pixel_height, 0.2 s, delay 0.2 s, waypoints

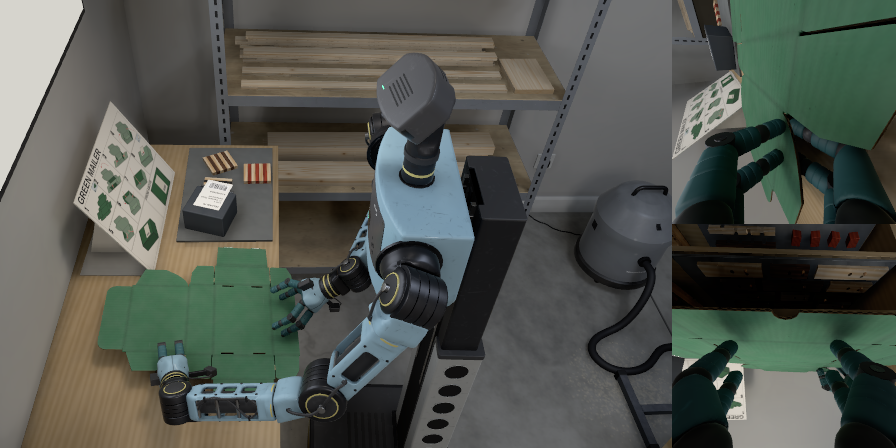R -58 1281 976, -81 59 -8, 11 0 -99, 95, tips 19 -56 131, 19 56 131, -19 55 131, -19 -56 131. L -303 1280 832, -27 50 82, 7 86 -50, 1, tips 19 11 126, 19 -6 124, -19 -7 125, -19 9 125. Base. Camera 1324, 4 70 71, 100 -6 0

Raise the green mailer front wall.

R253310044500500500501t499500500i500500500m500500500r500500500 L170355043500500500535t500515505i500480507m500481506r500525507 B500500500
